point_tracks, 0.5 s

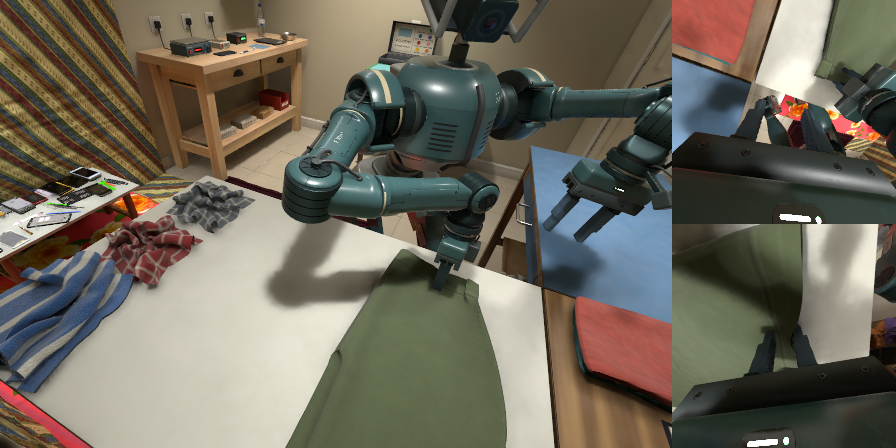R 222 120 678, -14 85 52, 47 -40 79, 25. L 424 9 584, -25 73 64, -94 -34 2, 50. Base. Camera 1275, 7 -78 -62
0: (457.7, 232.6, 0.616)
1: (436.5, 285.0, 0.660)
2: (440.9, 273.6, 0.696)
10: (618.4, 174.0, 0.508)
11: (546.9, 221.6, 0.584)
12: (583.3, 234.5, 0.583)
base: (0.000, 0.000, 0.000)

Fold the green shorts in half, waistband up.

0: (457.4, 234.1, 0.620)
1: (435.9, 286.6, 0.661)
2: (439.4, 277.5, 0.692)
10: (618.4, 174.2, 0.507)
11: (546.9, 221.7, 0.584)
12: (583.2, 234.6, 0.583)
